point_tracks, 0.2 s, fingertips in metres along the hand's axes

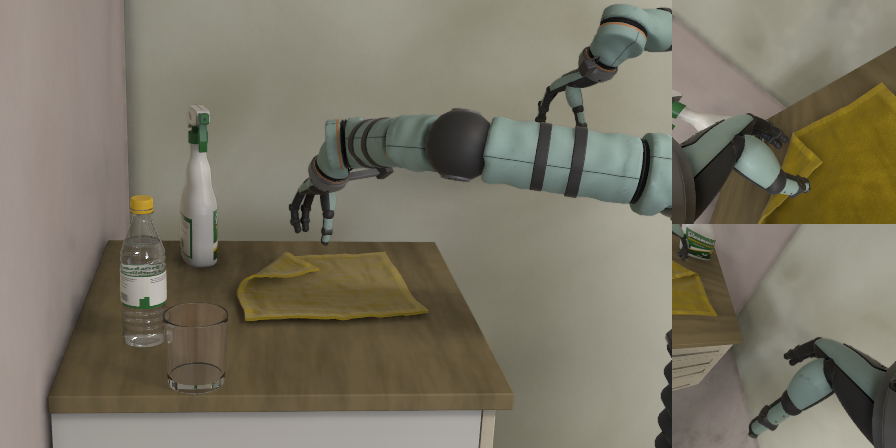R 382 -161 1801, -3 95 30, -59 -26 76, 81, tips 13 -10 103, 18 89 104, 3 90 105. L -37 13 1750, -5 94 33, 56 30 -77, 54, tips 13 -6 105, 18 -72 106, 4 -73 105. Camera 627, 3 -95 -30
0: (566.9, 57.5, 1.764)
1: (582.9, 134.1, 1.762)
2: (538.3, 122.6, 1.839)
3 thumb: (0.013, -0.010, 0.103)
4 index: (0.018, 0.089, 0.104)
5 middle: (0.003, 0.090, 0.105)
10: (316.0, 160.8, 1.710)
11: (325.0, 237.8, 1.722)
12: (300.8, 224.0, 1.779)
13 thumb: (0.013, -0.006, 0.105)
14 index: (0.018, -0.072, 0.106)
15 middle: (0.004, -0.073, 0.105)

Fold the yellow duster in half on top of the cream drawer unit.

0: (567.3, 57.4, 1.764)
1: (583.1, 134.1, 1.762)
2: (538.6, 122.5, 1.839)
10: (312.8, 163.4, 1.716)
11: (319.1, 238.8, 1.733)
12: (299.5, 227.4, 1.779)
13 thumb: (0.013, -0.014, 0.105)
14 index: (0.018, -0.065, 0.106)
15 middle: (0.004, -0.066, 0.105)
